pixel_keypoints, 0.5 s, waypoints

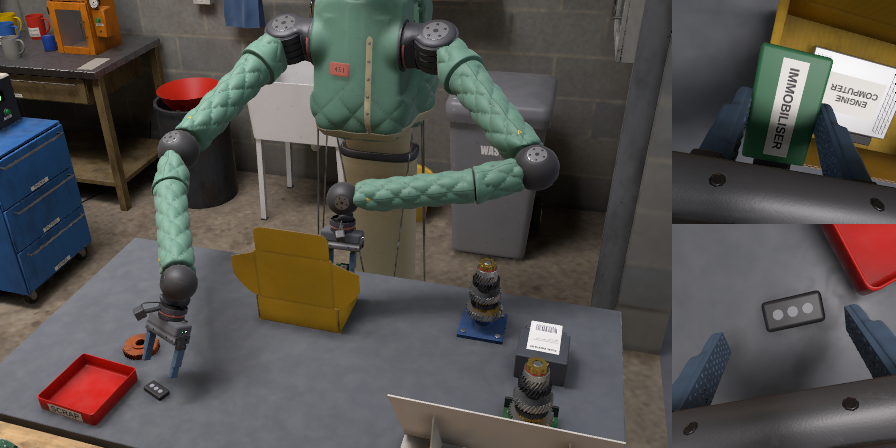R -426 339 1683, -25 95 16, -77 -30 57, 92. L 14 132 1887, -3 95 30, -95 -12 28, 49. Base. Camera 2032, -4 -86 -51

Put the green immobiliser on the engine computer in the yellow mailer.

R335638500 L482512511471571509491576510 B500500500
